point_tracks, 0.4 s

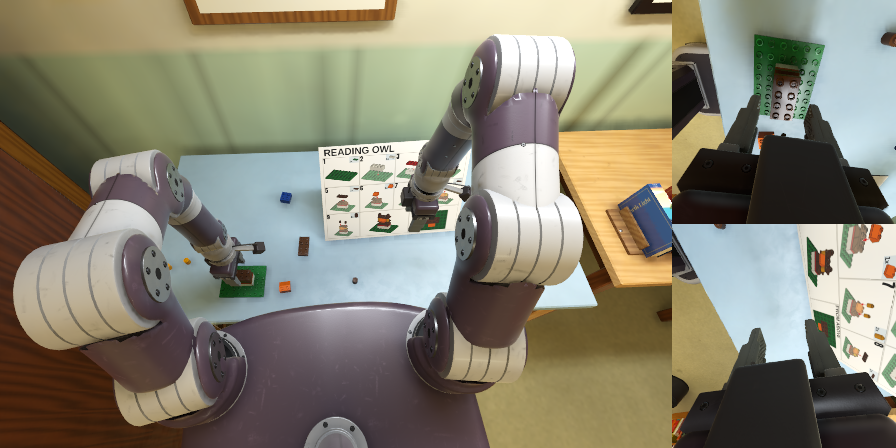R 195 -15 812, 0 48 88, -1 -88 48, 49. L -270 129 877, 0 47 88, 4 -88 47, 54. Base. Camera 919, 0 -48 -88
0: (424.0, 189.8, 0.706)
1: (414.0, 229.0, 0.795)
2: (410.5, 205.2, 0.828)
10: (222.3, 253.5, 0.771)
11: (238.2, 257.8, 0.894)
12: (233.2, 283.6, 0.860)
base: (0.000, 0.000, 0.000)

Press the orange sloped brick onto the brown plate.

0: (424.2, 189.9, 0.706)
1: (414.2, 229.1, 0.795)
2: (410.7, 205.3, 0.828)
10: (245.0, 256.1, 0.766)
11: (265.6, 263.0, 0.886)
12: (246.0, 283.4, 0.858)
